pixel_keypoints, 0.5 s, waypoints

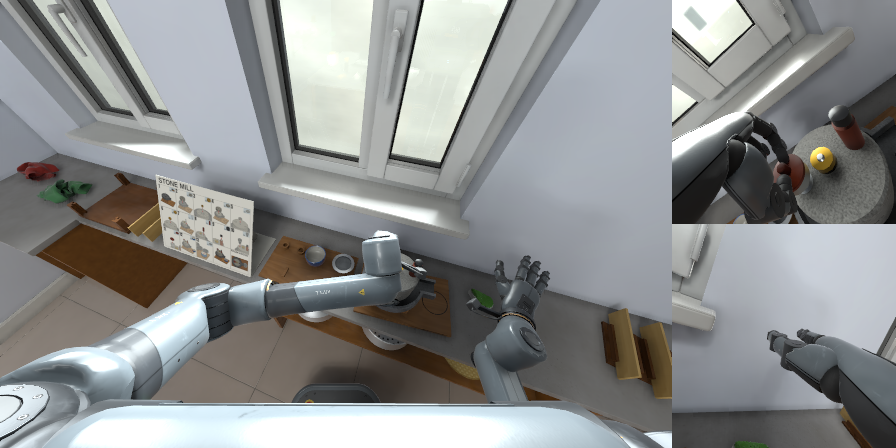R 456 176 625, 20 11 97, 71 -70 -7, 47, tips 71 87 86, 34 146 93, 6 155 100, -22 148 93. L 143 102 659, 2 61 79, -31 76 -57, 6, tips 17 -29 107, 25 -58 109, 6 -45 64, -13 -42 57. Base. Head 0 50. Camera 783, 0 -64 -77

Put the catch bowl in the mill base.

R688605500t500500500i500500500m500502497r500500500 L551503460543548462546533470t501504500i501492500m500501510r500502509 E501500
